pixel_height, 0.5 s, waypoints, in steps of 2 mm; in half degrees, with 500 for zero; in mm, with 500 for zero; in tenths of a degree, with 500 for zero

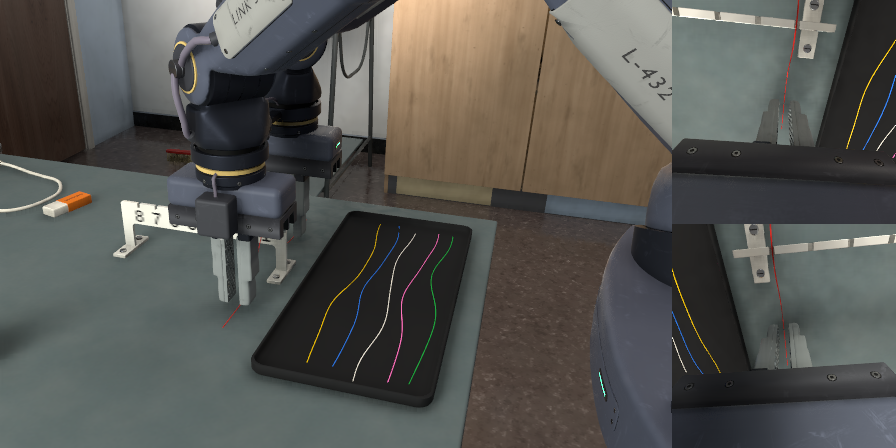R -47 343 719, 0 100 1, -96 0 27, 11. L -90 343 566, 1 100 0, 96 -1 -28, 11. Base. Camera 1215, 1 43 90, 100 -2 0

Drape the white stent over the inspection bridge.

R342204450500508500500 L297274450501505501500 B500500500
